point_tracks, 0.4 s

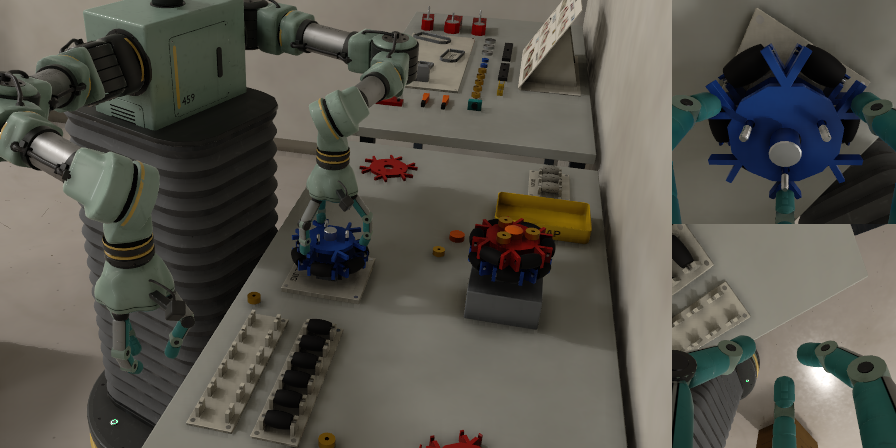R -251 168 1007, -2 87 50, -96 12 -24, 34, tips 0 -34 146, 18 11 147, -18 11 147. L -10 20 1449, -3 86 50, -70 35 -63, 112, tips 0 66 146, 55 -30 146, -55 -30 146. Base. Camera 1651, 2 -87 -50
0: (132.2, 275.0, 0.947)
1: (163.7, 348.4, 1.013)
2: (121.1, 354.9, 1.000)
3: (0.000, -0.034, 0.146)
4: (0.018, 0.011, 0.147)
5: (-0.018, 0.011, 0.147)
10: (331.4, 176.7, 1.388)
11: (304.5, 246.6, 1.407)
12: (353.6, 221.7, 1.490)
13: (0.000, 0.066, 0.146)
14: (0.055, -0.030, 0.146)
15: (-0.055, -0.030, 0.146)
base: (0.000, 0.000, 0.000)

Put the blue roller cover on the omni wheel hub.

0: (132.3, 275.0, 0.947)
1: (164.0, 348.3, 1.013)
2: (120.9, 354.8, 1.000)
3: (0.000, -0.035, 0.147)
4: (0.018, 0.010, 0.147)
5: (-0.017, 0.011, 0.147)
10: (331.1, 182.9, 1.395)
11: (307.1, 250.8, 1.418)
12: (350.6, 228.6, 1.492)
13: (0.000, 0.058, 0.148)
14: (0.039, -0.022, 0.147)
15: (-0.039, -0.023, 0.147)
